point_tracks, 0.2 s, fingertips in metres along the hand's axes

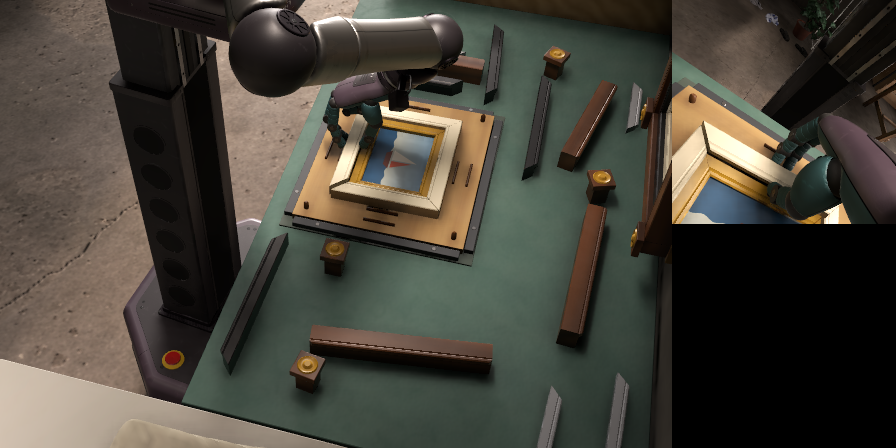R 27 -137 1441, -2 68 74, -96 -23 18, 19, tips 15 29 124, 24 62 126, 6 63 125, -10 42 56, -22 42 51. Base. Camera 1043, 0 -66 -75
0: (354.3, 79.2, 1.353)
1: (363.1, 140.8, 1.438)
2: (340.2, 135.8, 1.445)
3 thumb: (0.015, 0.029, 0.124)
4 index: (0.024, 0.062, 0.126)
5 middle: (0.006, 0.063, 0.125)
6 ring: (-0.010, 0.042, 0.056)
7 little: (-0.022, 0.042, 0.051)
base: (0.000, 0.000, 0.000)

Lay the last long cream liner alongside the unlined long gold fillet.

0: (356.4, 81.0, 1.356)
1: (360.4, 141.7, 1.441)
2: (346.2, 138.5, 1.446)
3 thumb: (0.017, 0.050, 0.117)
4 index: (0.022, 0.050, 0.122)
5 middle: (0.006, 0.054, 0.121)
7 little: (-0.021, 0.042, 0.051)
